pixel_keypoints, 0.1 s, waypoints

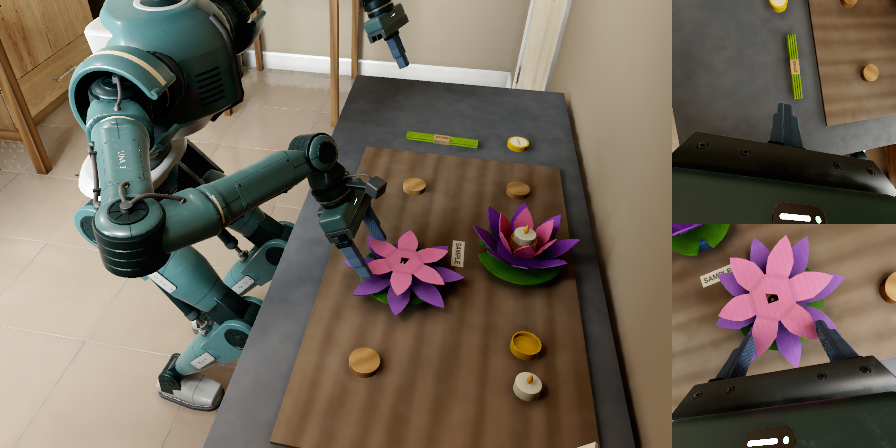R 61 49 969, 47 76 45, -31 62 -72, 84. L 156 -379 1321, 43 83 35, -54 55 -64, 0. Base. Camera 1472, -1 -76 -65

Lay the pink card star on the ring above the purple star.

R500465501539518501526575504 L545185500563260500567256500 B500500499
